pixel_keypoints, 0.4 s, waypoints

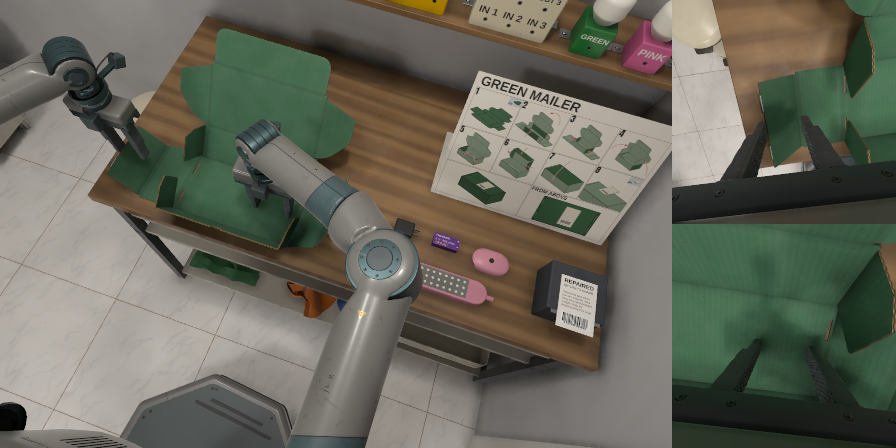R -149 -40 1024, -5 40 91, 95 31 -9, 70. L -470 -173 1001, -1 42 91, 95 29 -13, 53. Base. Camera 1659, 5 -41 -91

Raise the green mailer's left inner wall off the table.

R432441516419468514454486514 L267351557304404550280393551 B500500499
